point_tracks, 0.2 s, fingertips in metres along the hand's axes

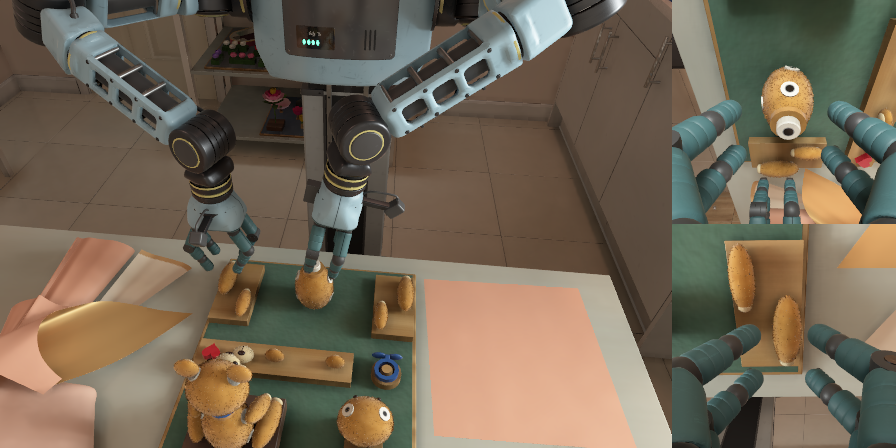R -180 53 830, 0 75 66, -99 -8 9, 31, tips 19 -23 131, 19 24 131, -19 24 131, -19 -24 131. L -17 41 782, -21 72 66, -12 65 -75, 57, tips 19 37 131, 19 -36 131, -19 -36 131, -19 36 131. Base. Camera 676, 0 -75 -66
0: (213.5, 198.4, 0.751)
1: (240.2, 257.0, 0.828)
2: (209.8, 254.4, 0.832)
3 thumb: (0.019, -0.023, 0.131)
4 index: (0.019, 0.024, 0.131)
5 middle: (-0.019, 0.024, 0.131)
6 ring: (-0.019, -0.024, 0.131)
10: (340.6, 190.2, 0.702)
11: (320.4, 267.8, 0.753)
12: (327.1, 232.9, 0.811)
13 thumb: (0.019, 0.037, 0.131)
14 index: (0.019, -0.036, 0.131)
15 middle: (-0.019, -0.036, 0.131)
16 ring: (-0.019, 0.036, 0.131)
base: (0.000, 0.000, 0.000)

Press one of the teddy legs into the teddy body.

0: (213.8, 215.3, 0.767)
1: (239.9, 271.2, 0.845)
2: (210.2, 268.5, 0.849)
10: (334.6, 208.8, 0.724)
11: (315.4, 283.1, 0.774)
12: (322.3, 248.0, 0.833)
14 index: (0.019, -0.037, 0.131)
15 middle: (-0.019, -0.037, 0.131)
16 ring: (-0.019, 0.037, 0.131)
